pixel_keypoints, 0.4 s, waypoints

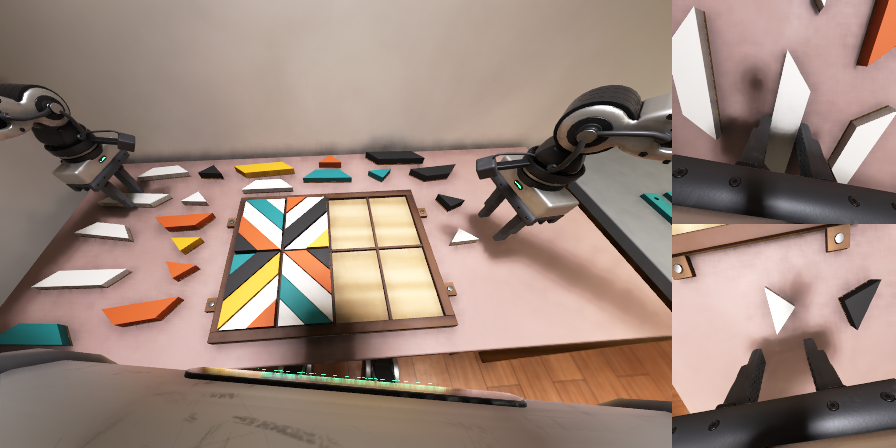R 306 -2 434, 0 57 82, -14 -81 57, 45. L -478 -65 524, 0 57 82, -2 82 -57, 30. Base. Head 4 55. Camera 415, 0 -57 -82

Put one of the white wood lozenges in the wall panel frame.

R701429499 L242384474289456495294446463 B500500500 E500500
